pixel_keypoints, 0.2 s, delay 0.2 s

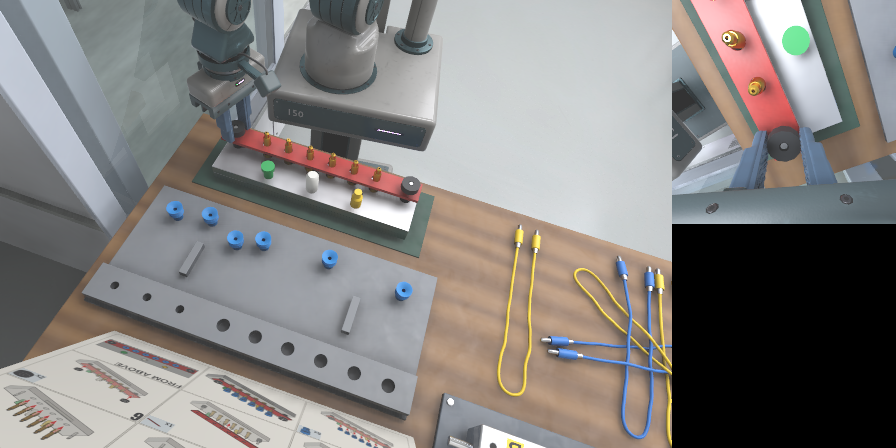R -164 -158 694, -9 52 85, -60 65 -46, 28. Camera 588, 9 -52 -85

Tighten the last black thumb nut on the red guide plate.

R390264500411356486389354514
